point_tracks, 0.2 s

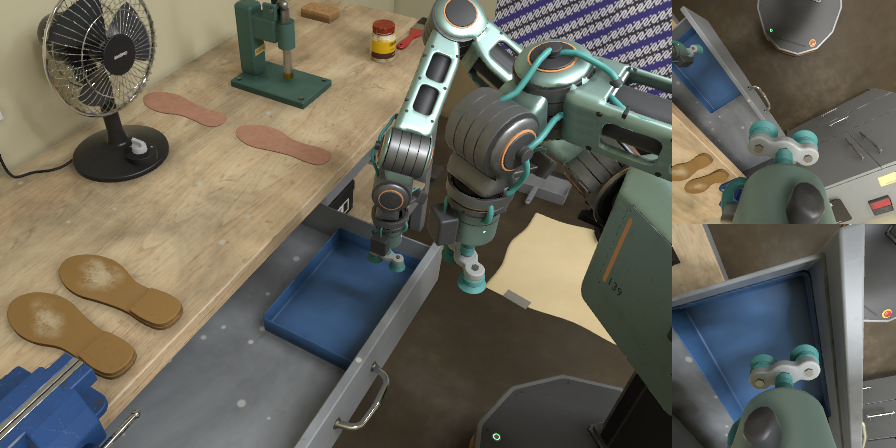R 100 76 1191, 0 74 67, 86 34 -37, 40. L 150 52 705, 0 74 67, 25 65 -72, 40. Camera 1599, 0 -74 -67
0: (389.1, 215.8, 1.110)
1: (371.8, 255.5, 1.202)
2: (398.7, 266.5, 1.180)
10: (478.7, 188.1, 0.624)
11: (472.7, 286.1, 0.683)
12: (452.3, 250.1, 0.726)

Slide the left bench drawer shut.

0: (395.1, 208.2, 1.058)
1: (374.4, 248.5, 1.151)
2: (403.2, 259.7, 1.133)
10: (478.5, 188.4, 0.624)
11: (472.5, 286.2, 0.683)
12: (452.1, 250.3, 0.726)
